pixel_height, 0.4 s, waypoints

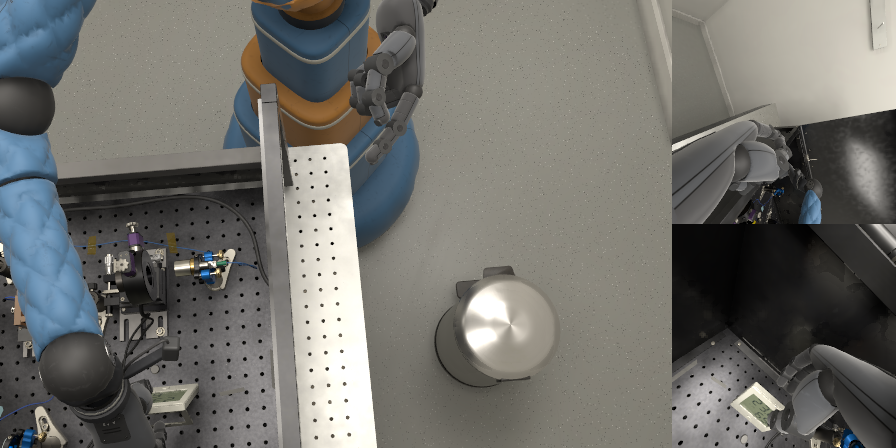R -250 921 13, -7 96 28, 15 29 -95, 34, tips 17 21 124, 26 72 125, 6 72 125, -15 72 121. L 6 645 320, -77 -16 -61, -42 -60 69, 0, tips 35 -77 94, 30 -110 121, 6 -40 64, -13 -37 60. Camera 1063, 0 96 28, 100 0 0

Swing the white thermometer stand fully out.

R131377214501500500501t500500500i500500500m500500500r500500500 L343100418t500500500i500500500m500501501r500501500
